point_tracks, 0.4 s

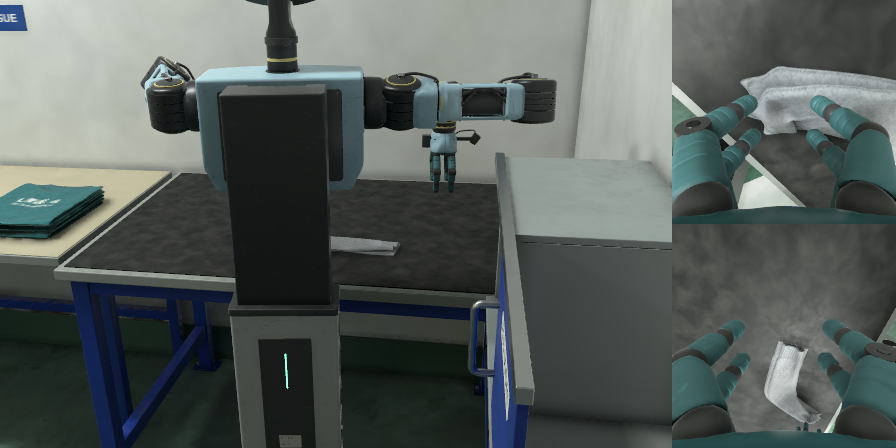R 272 -110 1780, 2 92 38, -4 38 -92, 70, tips 19 -43 131, 19 43 131, -19 43 131, -19 -43 131. L -165 42 1773, 3 93 37, 69 -29 66, 47, tips 19 31 131, 19 -32 131, -19 -31 131, -19 31 131. Base. Camera 1562, -2 -93 -38
0: (442.6, 134.8, 1.734)
1: (439.0, 174.6, 1.821)
2: (442.5, 186.0, 1.739)
3: (0.019, -0.043, 0.131)
4: (0.019, 0.043, 0.131)
5: (-0.019, 0.043, 0.131)
6: (-0.019, -0.043, 0.131)
10: (267.6, 195.1, 1.728)
11: (280.3, 235.4, 1.795)
12: (260.7, 243.3, 1.750)
13: (0.019, 0.031, 0.131)
14: (0.019, -0.032, 0.131)
15: (-0.019, -0.031, 0.131)
16: (-0.019, 0.031, 0.131)
base: (0.000, 0.000, 0.000)

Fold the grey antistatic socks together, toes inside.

0: (446.7, 131.6, 1.733)
1: (442.7, 171.7, 1.820)
2: (446.7, 182.9, 1.737)
6: (-0.019, -0.044, 0.131)
10: (267.7, 198.4, 1.731)
11: (281.3, 238.8, 1.795)
12: (260.0, 246.1, 1.756)
15: (-0.019, -0.032, 0.131)
